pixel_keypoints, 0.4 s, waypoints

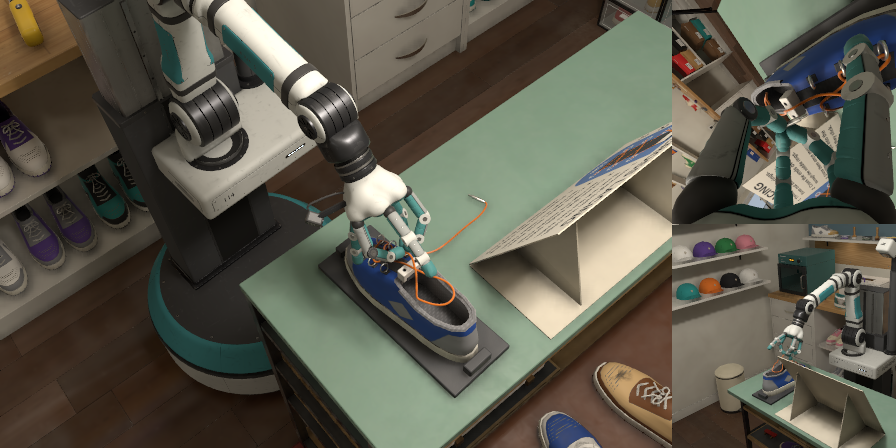R 108 44 1126, 48 81 33, 71 -58 40, 3, tips 0 -9 133, 96 -31 142, 7 9 133, -6 6 133, -93 -31 143. Base. Camera 1114, -8 -58 -81

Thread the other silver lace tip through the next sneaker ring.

R518466526556565508564555506t500502498i500500500m497497498r503498498l499500499 B500500500
